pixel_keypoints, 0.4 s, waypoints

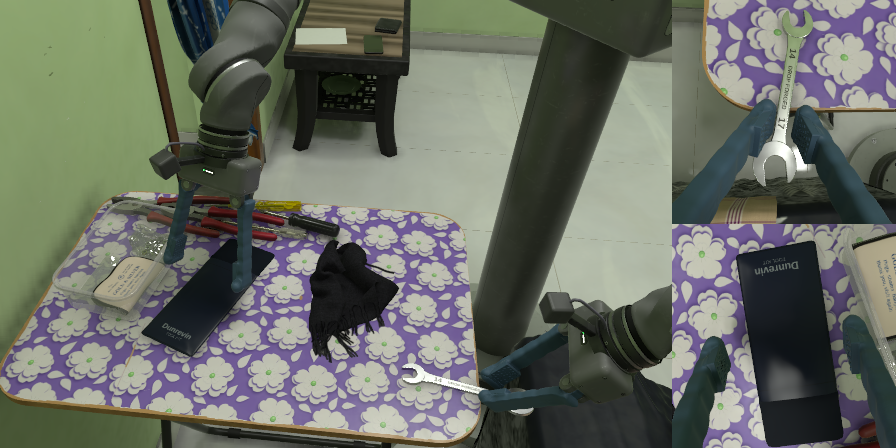R -176 57 785, -19 92 34, -90 -30 33, 97. L 194 200 700, -61 47 64, 26 -64 72, 15. Camera 630, 1 -74 -67

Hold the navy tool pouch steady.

R382437500 L743683515659715512657752512
